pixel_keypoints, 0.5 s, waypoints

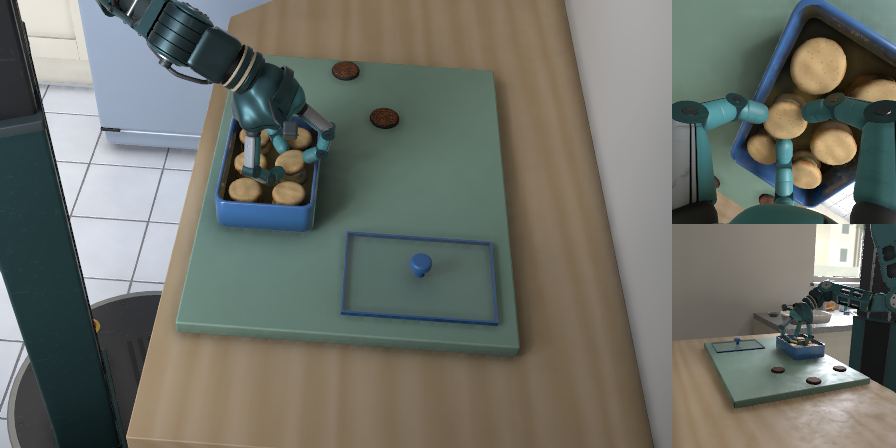R -59 -83 1280, 27 68 68, -96 12 26, 37, tips 0 -26 136, 24 14 136, -24 14 136. Base. Camera 1829, 4 -70 -72

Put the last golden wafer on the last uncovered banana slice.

R429308500478404499435413501t500495500i502501500m498501500 B500500500
